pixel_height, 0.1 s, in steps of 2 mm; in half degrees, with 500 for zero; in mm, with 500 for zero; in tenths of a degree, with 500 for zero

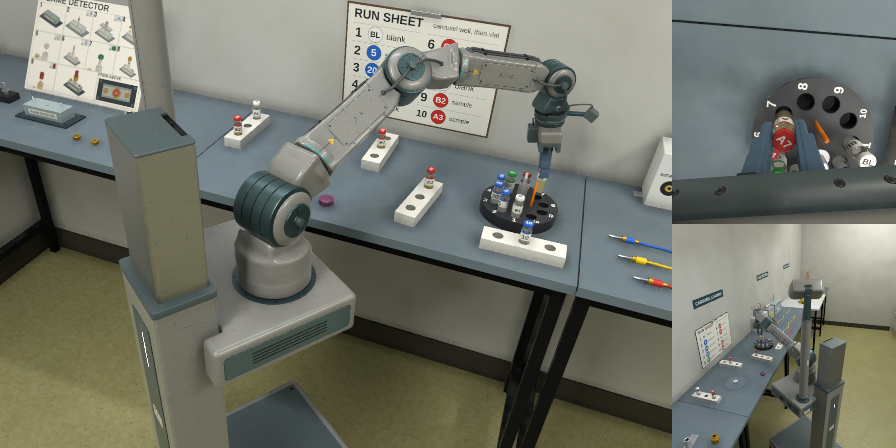R 525 697 1247, 13 99 -3, -20 -1 -98, 21. Base. Camera 1651, 3 57 82, 100 -5 0

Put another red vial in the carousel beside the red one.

R540179463500500500479 B500500500
